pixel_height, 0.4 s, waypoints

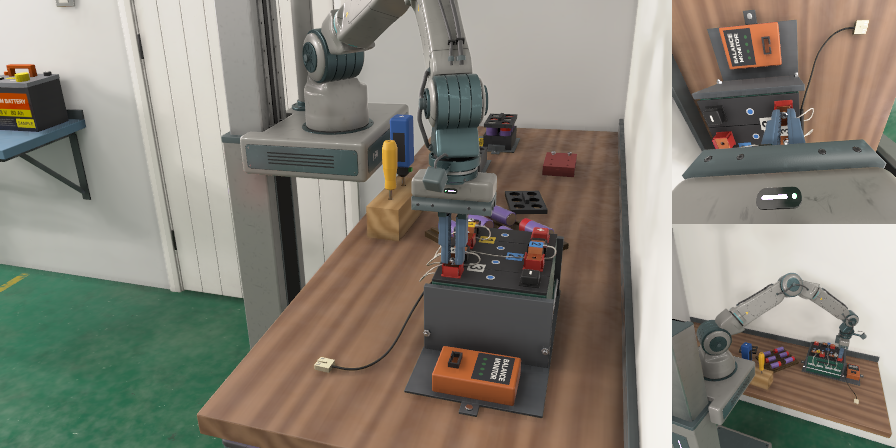R 145 432 860, 0 100 -1, -94 0 35, 9. Base. Camera 583, -2 40 92, 100 6 0

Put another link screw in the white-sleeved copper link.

R452254149500500500511
